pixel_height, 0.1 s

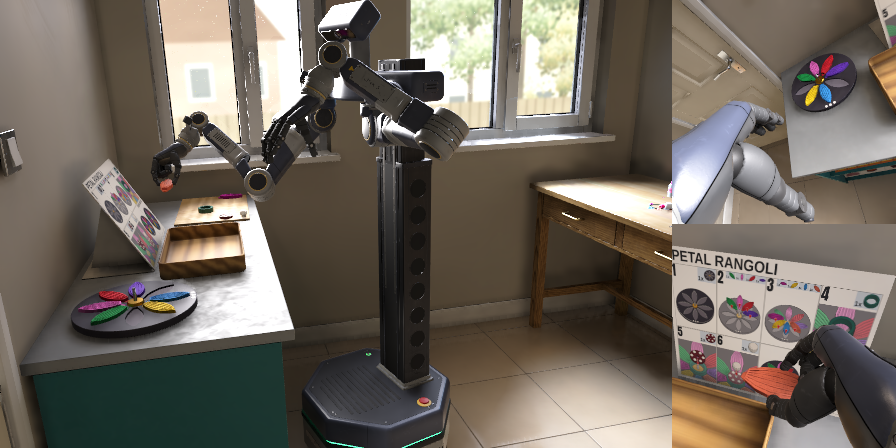R -554 348 1721, 9 83 -55, -99 0 -16, 20, tips 15 22 124, 15 70 125, 7 45 63, -10 42 56, -22 42 51. L -112 203 1269, 0 100 0, 89 0 46, 96, tips 15 12 123, 21 -106 124, 4 -106 125, -12 -107 122, -28 -104 102. Base. Camera 547, -1 28 96, 100 4 0

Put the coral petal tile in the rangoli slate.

R166180201500500500485t500514497i502486497m500500500r500501500l500500500 L291154343500500500500 B492519556
